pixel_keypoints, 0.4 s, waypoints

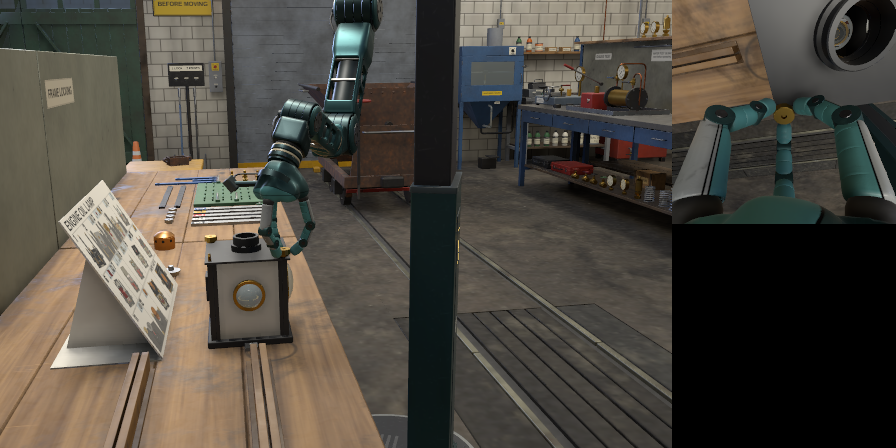R -98 43 1244, 1 97 23, 51 -21 83, 24, tips 0 -19 152, 18 10 152, -18 10 152. Base. Camera 517, -1 -97 -23

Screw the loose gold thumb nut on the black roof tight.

R444438499441534512453532488t500511494i486492492m515492492
